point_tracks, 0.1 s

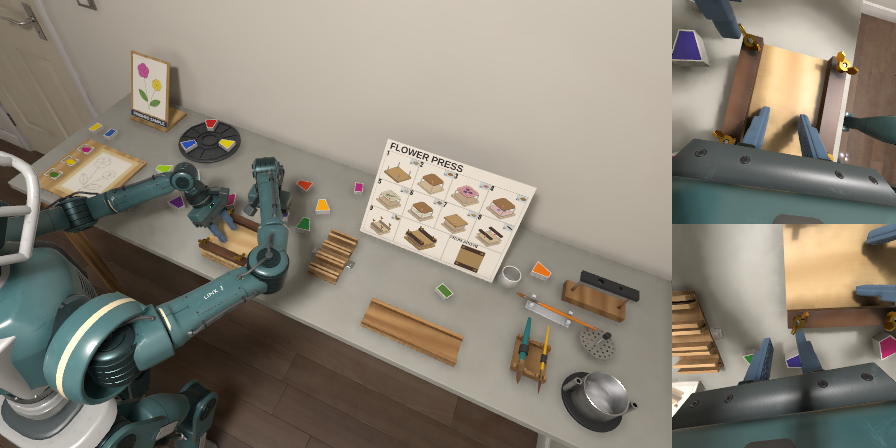R -185 -9 1227, -4 62 78, -96 -23 14, 32. L -317 25 1223, 40 72 57, -44 69 -57, 40. Base. Camera 1046, 4 -62 -78
0: (268.4, 192.2, 1.133)
1: (280.4, 222.1, 1.223)
2: (263.6, 217.9, 1.230)
10: (202.8, 200.8, 1.155)
11: (220.5, 238.8, 1.206)
12: (232.4, 224.4, 1.240)
base: (0.000, 0.000, 0.000)

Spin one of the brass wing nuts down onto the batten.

0: (270.9, 198.9, 1.121)
1: (282.9, 228.6, 1.211)
2: (266.0, 224.4, 1.218)
10: (203.9, 203.1, 1.162)
11: (221.0, 240.9, 1.214)
12: (232.9, 226.5, 1.248)
